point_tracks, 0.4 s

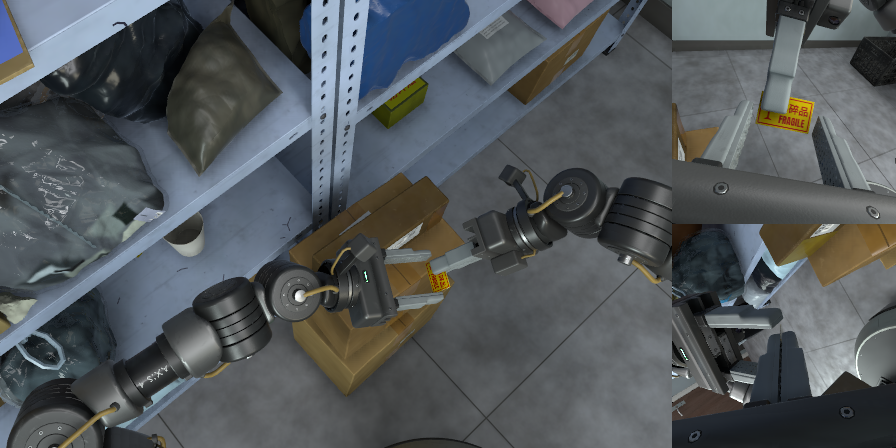R 148 58 910, -74 40 54, 63 16 76, 0. L 127 74 909, 91 -5 41, 21 90 -37, 53. Camera 1646, 3 -38 -92
0: (516.9, 230.9, 0.846)
1: (436.8, 263.6, 0.902)
2: (444.1, 265.1, 0.918)
10: (348.6, 283.0, 0.860)
11: (432.7, 300.4, 0.896)
12: (418.9, 252.0, 0.923)

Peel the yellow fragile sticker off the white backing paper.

0: (517.0, 230.8, 0.846)
1: (436.9, 263.5, 0.903)
2: (444.2, 265.1, 0.918)
10: (343.5, 282.3, 0.851)
11: (428.6, 299.9, 0.888)
12: (414.8, 251.1, 0.914)
